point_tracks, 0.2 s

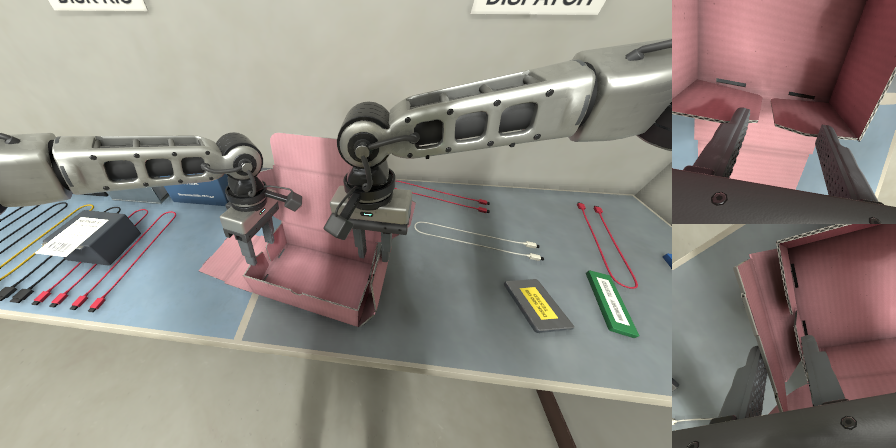R 67 49 421, 15 74 66, -93 -12 34, 30. L -162 52 515, -4 77 64, -34 60 -73, 58. Base. Head 0 45. Camera 482, 0 -71 -70
0: (369.2, 195.2, 0.342)
1: (387.4, 253.0, 0.412)
2: (359.1, 248.5, 0.429)
10: (248.8, 201.3, 0.438)
11: (248.7, 260.0, 0.487)
12: (269.3, 235.8, 0.543)
base: (0.000, 0.000, 0.000)
head: (-0.002, 0.783)

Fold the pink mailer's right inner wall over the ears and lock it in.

0: (369.9, 193.8, 0.342)
1: (387.9, 251.7, 0.413)
2: (359.6, 247.3, 0.430)
10: (250.4, 206.8, 0.449)
11: (249.6, 264.5, 0.495)
12: (270.5, 239.6, 0.554)
